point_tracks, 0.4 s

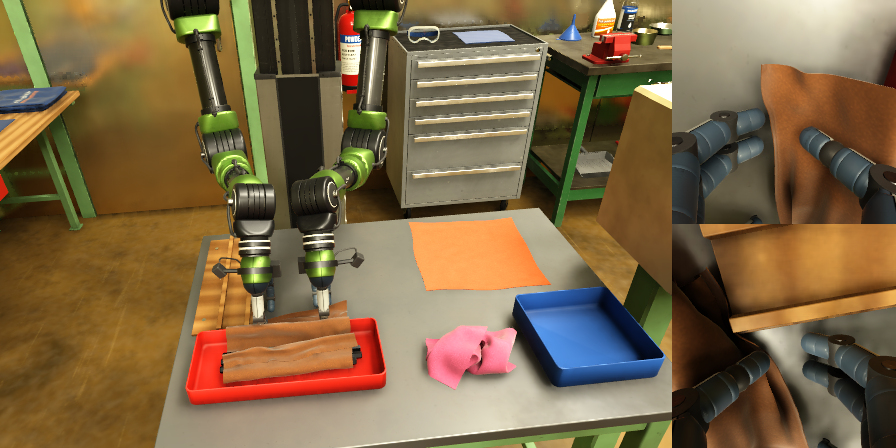R -146 182 1010, 4 82 57, -2 -57 82, 23, tips 0 -19 143, 12 21 146, -12 21 146. L -27 172 1017, 3 82 57, 9 57 -82, 26, tips 0 20 144, 12 -22 146, -12 -23 146. Base. Camera 1560, -4 -84 -54
0: (255.3, 267.5, 0.941)
1: (262.0, 320.6, 0.992)
2: (264.1, 305.2, 1.027)
3: (0.000, -0.019, 0.143)
4: (0.012, 0.021, 0.146)
5: (-0.012, 0.021, 0.146)
10: (319.2, 261.5, 0.949)
11: (322.9, 315.0, 0.999)
12: (321.3, 299.2, 1.036)
13: (0.000, 0.020, 0.144)
14: (0.012, -0.022, 0.146)
15: (-0.012, -0.023, 0.146)
base: (0.000, 0.000, 0.000)

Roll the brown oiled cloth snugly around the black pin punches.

0: (255.0, 269.5, 0.937)
1: (262.0, 321.0, 0.992)
2: (263.7, 308.4, 1.021)
3: (0.000, -0.014, 0.143)
4: (0.012, 0.015, 0.145)
5: (-0.012, 0.015, 0.145)
10: (319.5, 263.0, 0.946)
11: (323.1, 315.0, 0.999)
12: (321.8, 302.0, 1.030)
13: (0.000, 0.015, 0.143)
14: (0.012, -0.017, 0.145)
15: (-0.012, -0.017, 0.145)
